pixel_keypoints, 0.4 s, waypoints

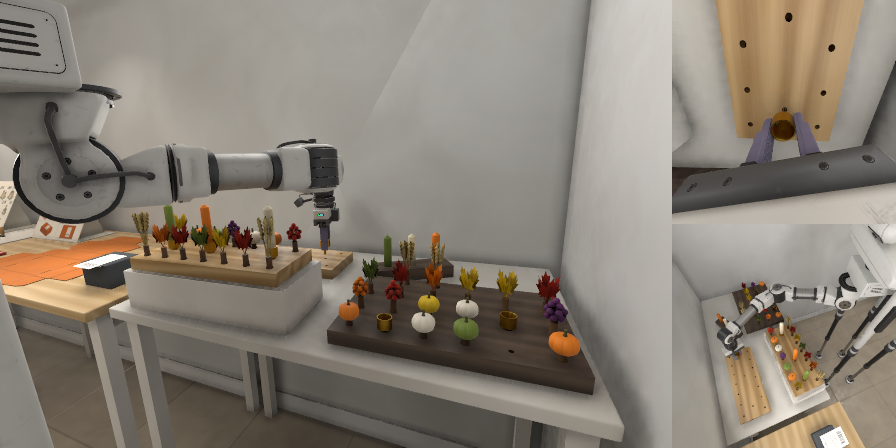R -32 64 1051, 4 97 22, 14 -23 96, 28. Base. Camera 382, -5 -97 -23

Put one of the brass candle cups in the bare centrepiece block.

R487476505488535509490530500 B500500500
